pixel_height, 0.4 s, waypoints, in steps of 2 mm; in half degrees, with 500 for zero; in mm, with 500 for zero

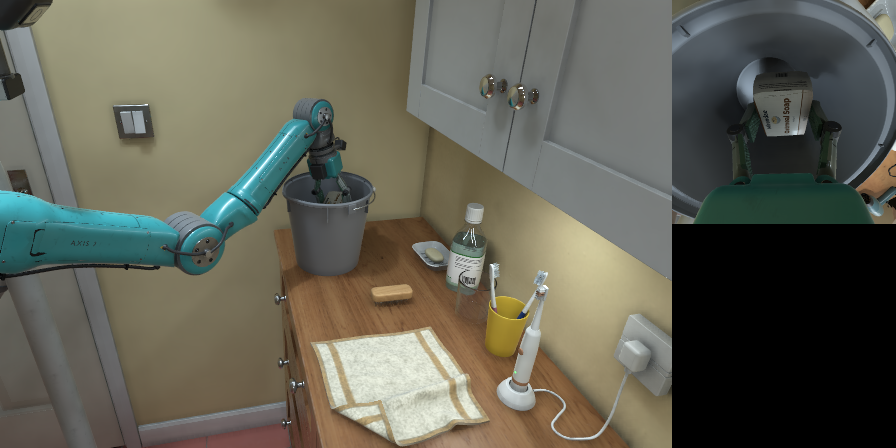R 4 475 1046, 22 97 6, 89 -17 -42, 61. Camera 1493, 1 45 89, 100 -2 0

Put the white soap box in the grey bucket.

R332226475478500522491
